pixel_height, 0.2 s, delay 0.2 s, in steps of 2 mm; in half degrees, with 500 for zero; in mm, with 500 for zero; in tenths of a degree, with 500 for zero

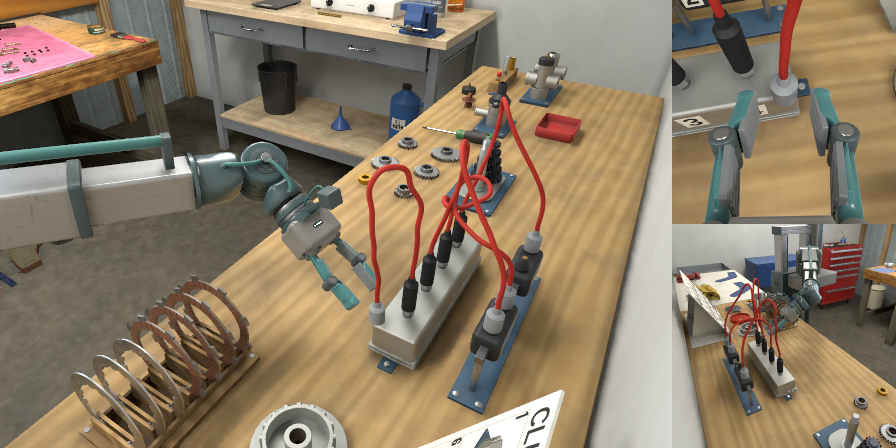R 36 488 525, 65 55 -53, -65 3 -76, 39. Base. Camera 1438, 0 58 82, 100 0 0

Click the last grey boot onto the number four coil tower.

R372304467 B500500500
